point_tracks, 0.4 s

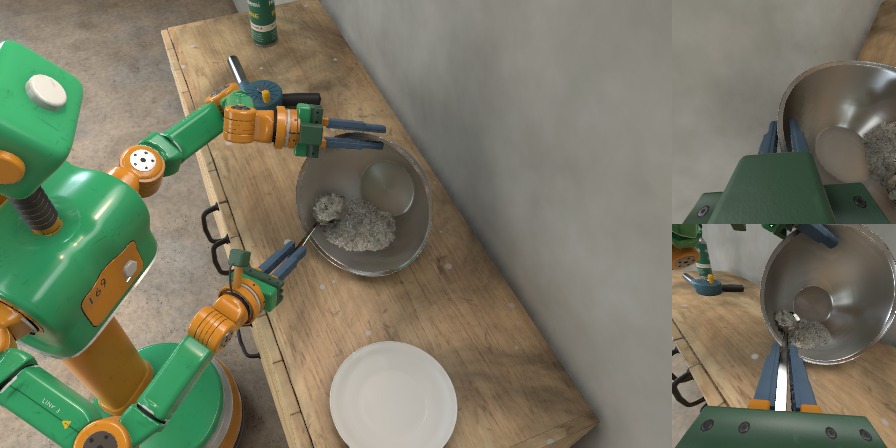R -73 47 974, 47 -47 75, 88 34 -34, 12. L 69 -147 933, 98 6 18, -12 94 33, 16. Camera 878, 0 -60 -80
0: (254.2, 287.5, 0.884)
1: (286.1, 246.5, 0.979)
2: (301.6, 252.9, 0.969)
10: (305.4, 129.4, 0.911)
11: (374.5, 146.4, 0.939)
12: (377.5, 125.3, 0.927)

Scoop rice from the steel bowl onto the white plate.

0: (249.6, 287.8, 0.885)
1: (279.3, 240.8, 0.974)
2: (292.6, 249.1, 0.971)
10: (305.4, 129.7, 0.911)
11: (375.5, 141.2, 0.935)
12: (377.0, 129.2, 0.928)
